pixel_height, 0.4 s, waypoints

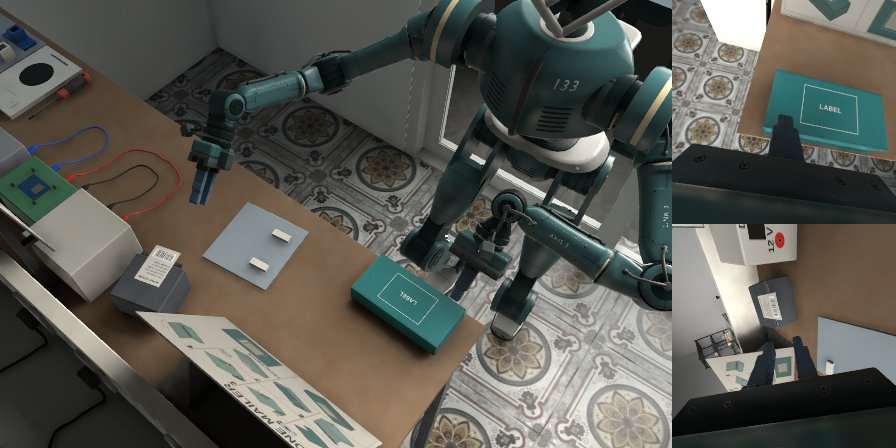R -314 1047 800, -31 60 -74, 22 80 55, 26. L 226 1116 601, -43 75 -51, -77 0 64, 0. Base. Camera 1193, -2 82 57, 100 2 0

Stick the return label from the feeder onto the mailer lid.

R198198146 L456293077 B505497500
